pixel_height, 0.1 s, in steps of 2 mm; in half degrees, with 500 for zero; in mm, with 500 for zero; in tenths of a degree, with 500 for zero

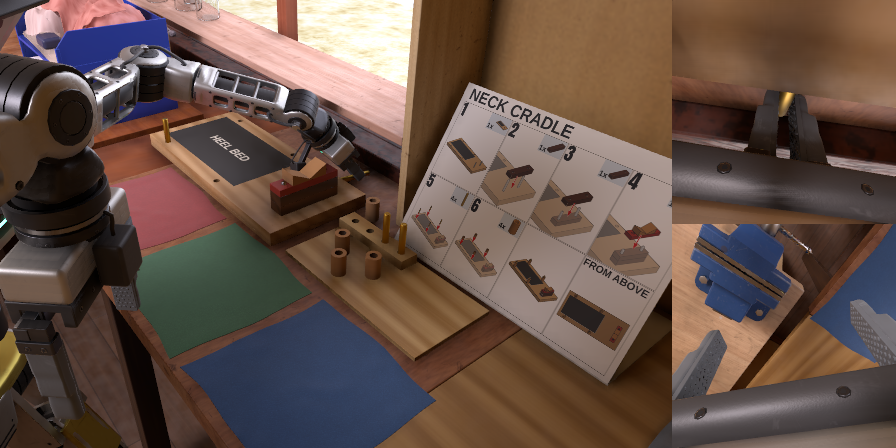R -191 362 358, 0 100 0, 8 0 100, 110. L 49 613 1111, 53 79 31, -50 0 87, 11. Base. Camera 1517, 1 56 83, 100 -1 0

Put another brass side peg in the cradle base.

R099344578 L355170453500500500489 B500500500
